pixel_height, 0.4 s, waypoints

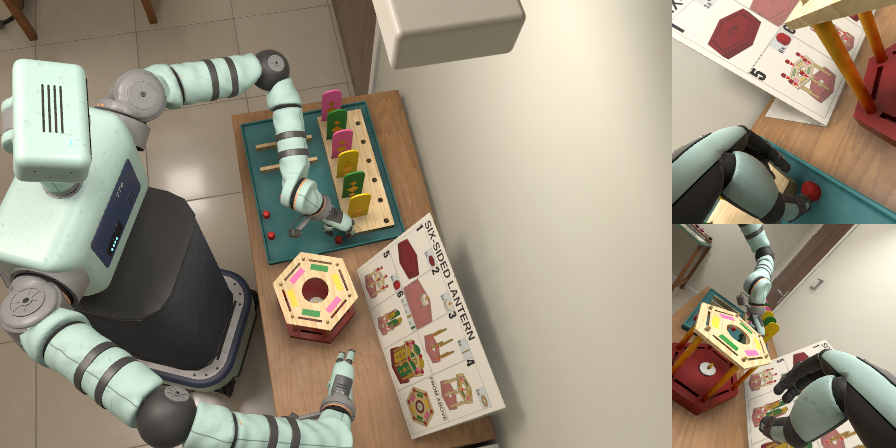R 30 1239 205, 5 95 32, 29 -32 90, 25, tips 13 21 104, 18 58 105, 3 59 105. L 30 1387 561, 0 100 0, -99 0 15, 18, tips 13 -18 105, 13 -61 105, 5 -36 62. Base. Camera 1439, 1 92 39, 100 -2 0

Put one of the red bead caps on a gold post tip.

R340368200500500500501t500500500i500500500m500500500 L338238023500500500493t500495500i500506500m500500500 B500500500
